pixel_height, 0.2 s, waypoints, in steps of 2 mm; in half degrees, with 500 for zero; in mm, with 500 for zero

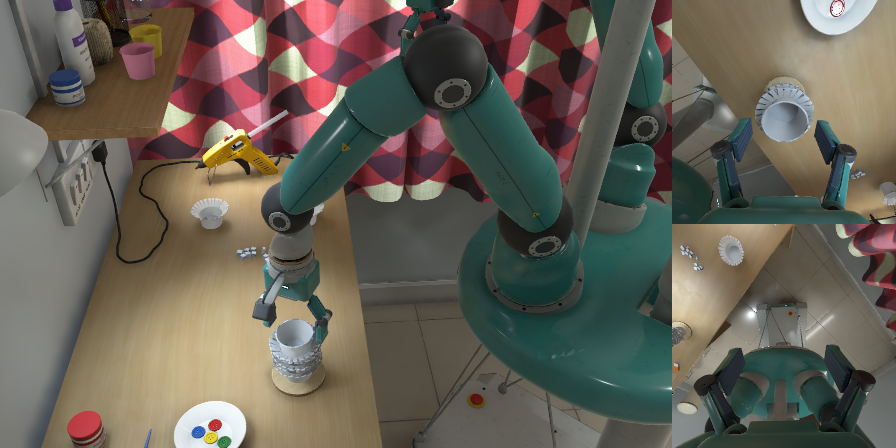R 164 469 1169, 0 100 0, 65 0 76, 96. L -66 740 708, 0 100 0, -92 0 40, 78. Camera 1609, 0 60 80, 100 0 0

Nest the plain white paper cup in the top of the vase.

R423049570 L294311451500500500500
